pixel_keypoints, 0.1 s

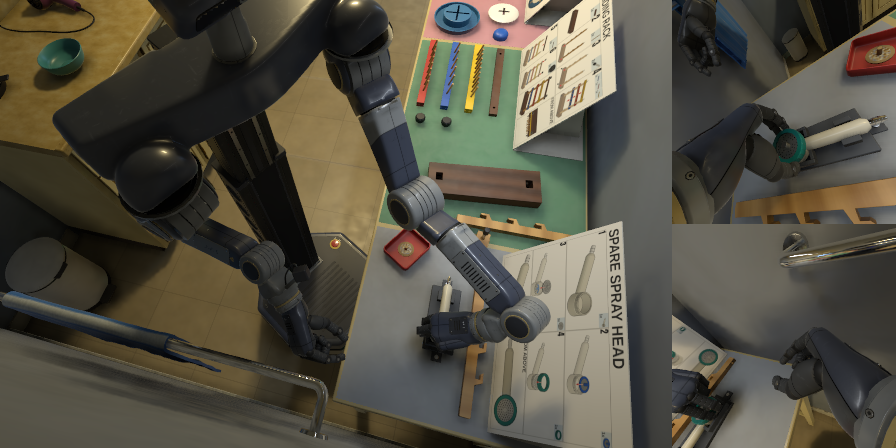R 10 251 827, 80 38 46, -18 89 -42, 10, tips 15 29 124, 15 65 126, 7 43 74, -10 40 66, -22 39 59. L 244 246 928, 8 45 89, 99 3 -11, 52, tips 15 -13 125, 24 -80 125, 6 -80 125, -10 -42 56, -22 -42 51. Base. Camera 1009, -8 -45 -89

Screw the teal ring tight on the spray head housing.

R454658500505672498502690502t500500500i500499500m500500500r500500500l500500500 L614638502617660502592656501t501482497i499509499m500509498r500500500l500500500 B500500500
